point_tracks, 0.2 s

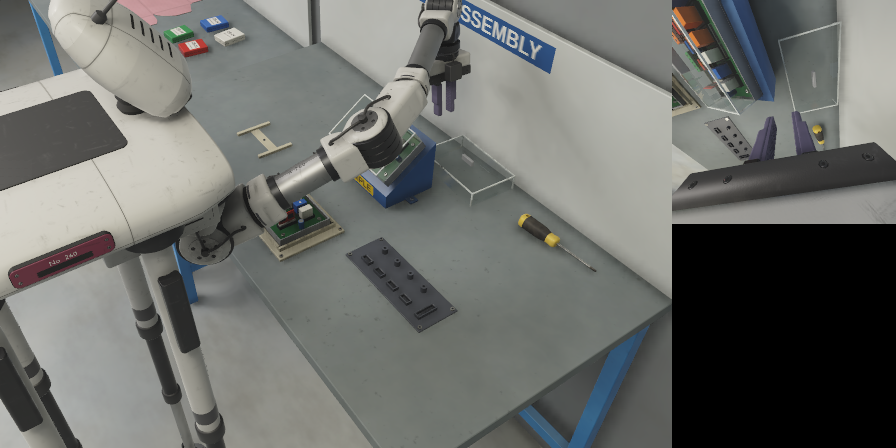R 243 -262 1497, 10 83 55, 87 -33 35, 23. Base. Camera 1044, -1 -73 -68
0: (442.7, 55.0, 1.431)
1: (435.2, 109.3, 1.489)
2: (450.8, 104.1, 1.504)
base: (0.000, 0.000, 0.000)

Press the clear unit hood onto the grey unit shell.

0: (459.5, 63.3, 1.473)
1: (453.0, 116.4, 1.528)
2: (468.1, 111.3, 1.542)
